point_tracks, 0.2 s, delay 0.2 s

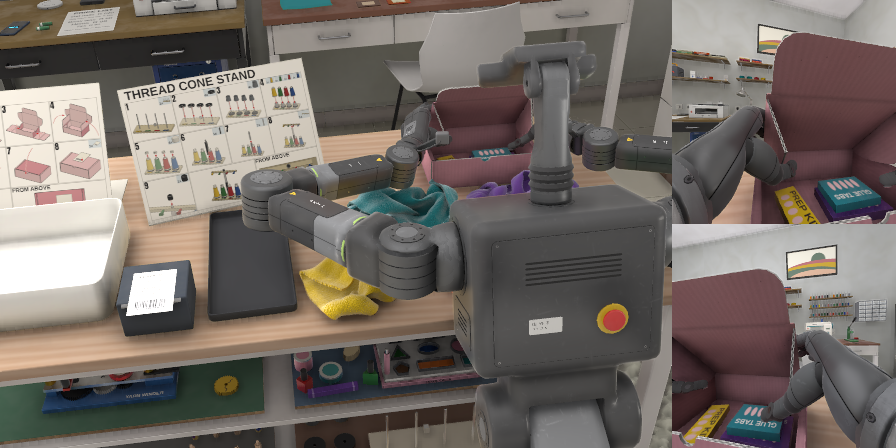R 400 -231 1650, -71 13 69, 8 -96 27, 96, tips 15 -13 122, 21 103 125, 4 104 125, -13 104 121, -28 99 105. L 245 -217 1655, 68 1 73, 27 93 -26, 43, tips 14 -21 123, 21 -77 125, 4 -80 124, -12 -81 121, -27 -79 109. Base. Camera 856, -5 -83 -56
0: (561.6, 107.5, 1.567)
1: (511.9, 144.3, 1.635)
2: (512.9, 96.9, 1.666)
3: (0.015, -0.013, 0.122)
4: (0.021, 0.103, 0.125)
5: (0.004, 0.104, 0.125)
6: (-0.013, 0.104, 0.121)
7: (-0.028, 0.099, 0.105)
10: (411.5, 120.9, 1.566)
11: (447.7, 139.2, 1.646)
12: (439.3, 114.4, 1.663)
13: (0.014, -0.021, 0.123)
14: (0.021, -0.077, 0.125)
15: (0.004, -0.080, 0.124)
16: (-0.012, -0.081, 0.121)
17: (-0.027, -0.079, 0.109)
base: (0.000, 0.000, 0.000)

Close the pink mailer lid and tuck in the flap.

0: (581.7, 101.5, 1.536)
1: (530.3, 139.2, 1.603)
2: (530.9, 91.2, 1.634)
3: (0.016, -0.013, 0.122)
4: (0.021, 0.105, 0.124)
5: (0.004, 0.107, 0.125)
6: (-0.013, 0.107, 0.122)
7: (-0.028, 0.104, 0.103)
10: (411.7, 121.1, 1.567)
11: (446.7, 136.4, 1.649)
12: (440.3, 117.5, 1.661)
13: (0.014, -0.034, 0.121)
14: (0.021, -0.071, 0.124)
15: (0.004, -0.078, 0.124)
16: (-0.012, -0.078, 0.122)
